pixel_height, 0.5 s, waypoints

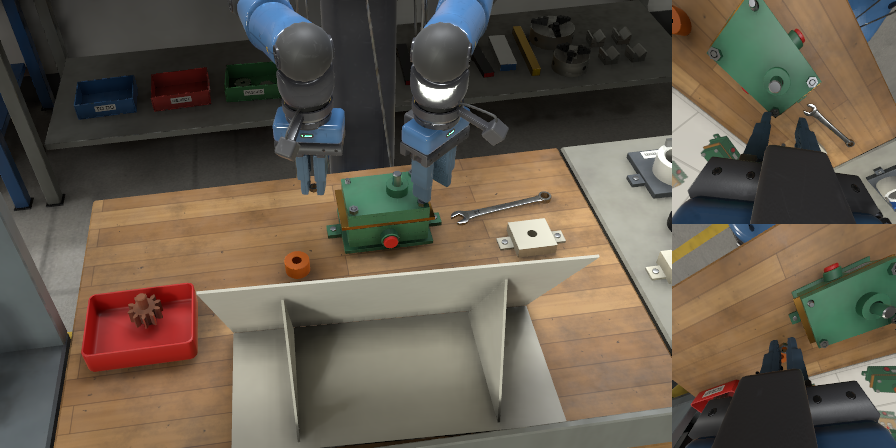R -63 728 836, -1 100 -1, 99 0 -10, 12. L 113 731 830, 0 100 0, 70 0 71, 36. Base. Camera 839, -3 70 72, 100 4 0

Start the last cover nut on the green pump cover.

R345163113501500500488 L445182098500391500500 B500500500
